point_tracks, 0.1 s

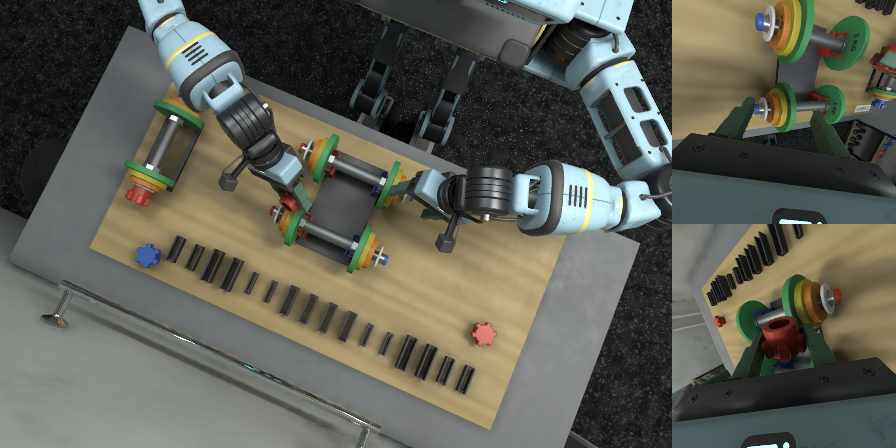R -80 -48 997, 34 58 74, -72 -35 60, 51. L 144 -41 980, -44 4 90, -78 -50 -36, 75. Base. Camera 1160, -1 -12 -99
0: (267.1, 156.4, 0.908)
1: (306.4, 204.1, 0.976)
2: (281.9, 192.4, 1.018)
10: (450.3, 195.9, 0.872)
11: (391.6, 188.4, 0.963)
12: (427.8, 214.1, 0.997)
base: (0.000, 0.000, 0.000)

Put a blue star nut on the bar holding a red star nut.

0: (260.3, 152.5, 0.920)
1: (294.2, 198.2, 0.999)
2: (267.1, 194.8, 1.022)
10: (463.4, 206.9, 0.885)
11: (416.1, 190.8, 0.991)
12: (453.1, 217.7, 1.012)
